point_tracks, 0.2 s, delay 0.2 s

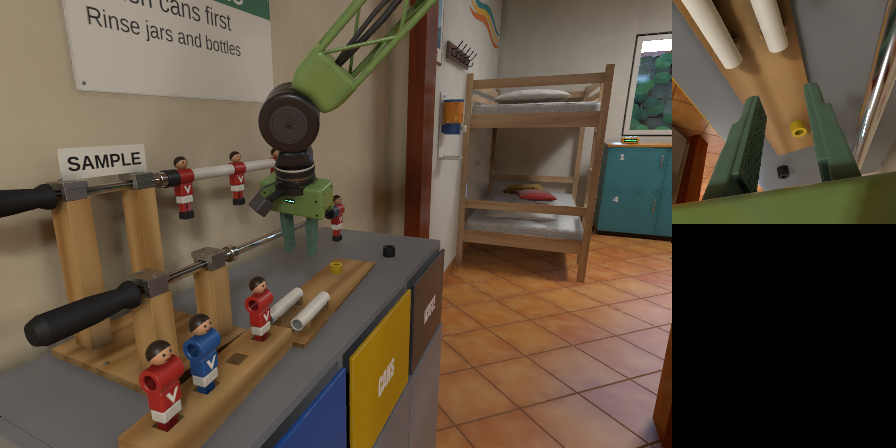R -61 50 720, 2 87 49, -92 -18 35, 33. Camera 1220, -1 -97 -24
0: (295.8, 190.0, 0.661)
1: (313.9, 254.2, 0.711)
2: (287.6, 248.2, 0.730)

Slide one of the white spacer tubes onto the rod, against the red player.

0: (274.4, 222.8, 0.600)
1: (296.0, 286.2, 0.660)
2: (267.8, 278.1, 0.677)
